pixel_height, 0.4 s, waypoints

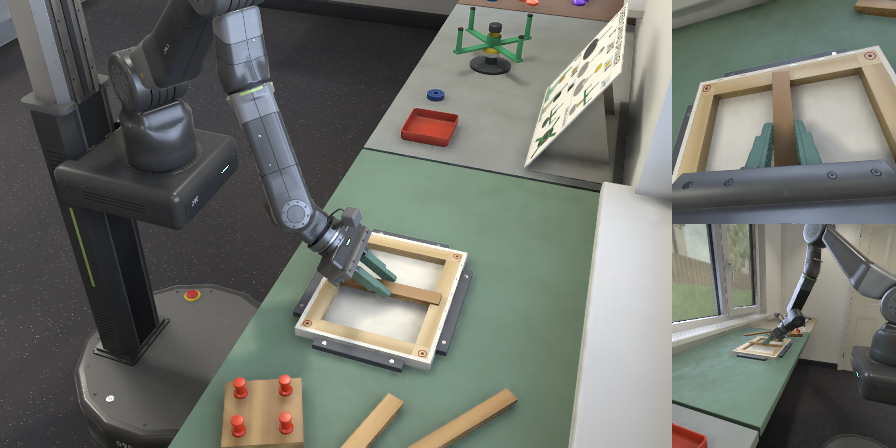R 80 827 904, 74 64 -17, -34 14 -93, 24. Base. Camera 856, 0 61 79, 100 1 0

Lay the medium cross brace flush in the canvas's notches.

R384285023485500506476 B500500500
